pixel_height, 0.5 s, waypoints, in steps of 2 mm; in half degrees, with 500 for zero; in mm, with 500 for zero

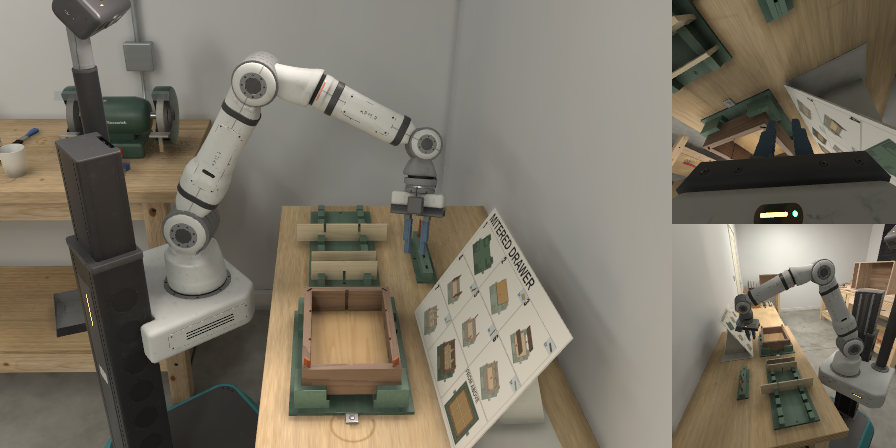R 176 719 1195, -6 92 -38, 95 -7 -31, 22. Camera 1717, 0 48 88, 100 -1 0

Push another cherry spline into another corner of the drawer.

R420217487497470505500
